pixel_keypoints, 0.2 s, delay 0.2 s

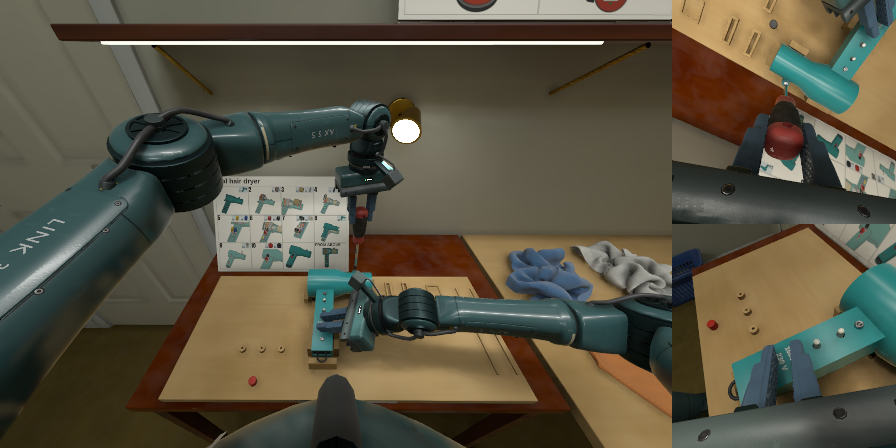R -25 216 495, -79 32 52, 26 -59 76, 14. L 57 -17 522, 0 79 61, -96 17 -22, 31. Base. Head 0 38. Camera 1290, 0 -79 -61

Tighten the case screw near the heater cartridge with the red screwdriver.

R535636501486655502490634502 L527422514519493523527493501
